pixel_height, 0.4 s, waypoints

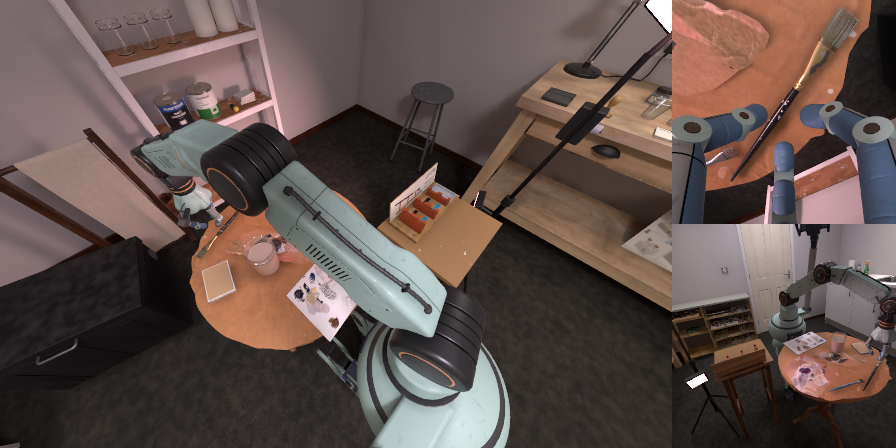R -398 580 417, 1 100 0, -93 1 37, 31, tips 0 -24 147, 20 12 146, -20 12 147. Base. Head -45 55. Camera 665, 0 82 57, 100 0 0

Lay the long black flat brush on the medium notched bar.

R212224057500503500501t500500500i500500500m500500500 B500500500 E500500
